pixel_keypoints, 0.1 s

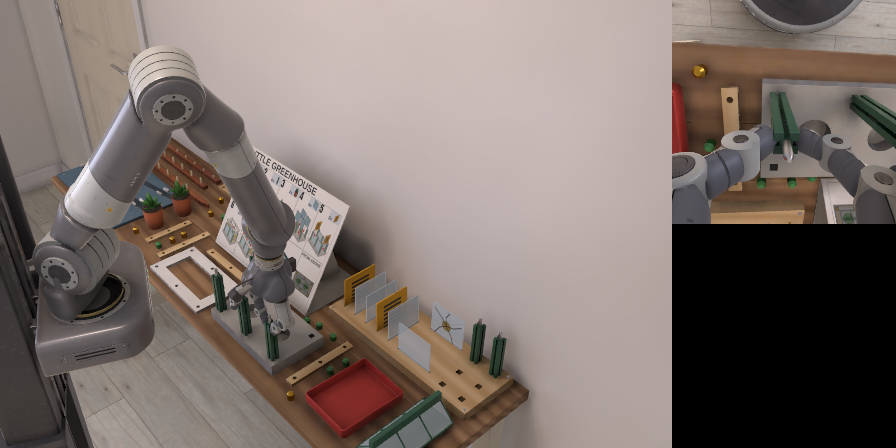R -143 214 1576, -4 78 62, -64 -50 58, 12, tips 0 -18 174, 30 98 175, 0 18 177, -30 103 173. Camera 2026, -2 -82 -57

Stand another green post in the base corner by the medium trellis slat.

R433585501438649502431640499t500499500i500501500m500501500r500499500
